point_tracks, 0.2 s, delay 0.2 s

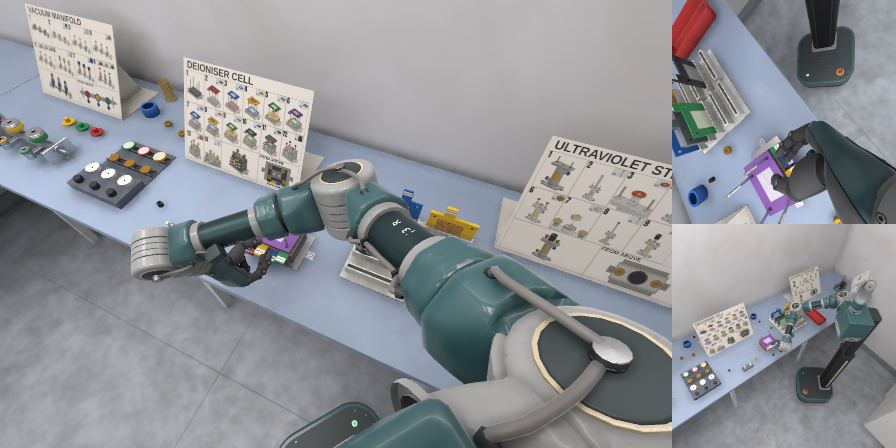R -166 59 678, 42 -42 81, 27 90 33, 23, tips 14 28 125, 24 65 126, 7 66 125, -10 40 66, -22 39 60. Base. Head -27 55. Camera 718, 0 -57 -82
0: (220.9, 281.1, 0.581)
1: (256.4, 241.3, 0.671)
2: (263.3, 258.4, 0.685)
3: (0.014, 0.028, 0.125)
4: (0.024, 0.065, 0.126)
5: (0.007, 0.066, 0.125)
6: (-0.010, 0.040, 0.066)
7: (-0.022, 0.039, 0.060)
base: (0.000, 0.000, 0.000)
head: (-0.468, 0.961)

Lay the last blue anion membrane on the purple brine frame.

0: (248.4, 261.9, 0.529)
1: (285.2, 237.3, 0.636)
2: (286.6, 257.8, 0.641)
3: (0.015, 0.027, 0.125)
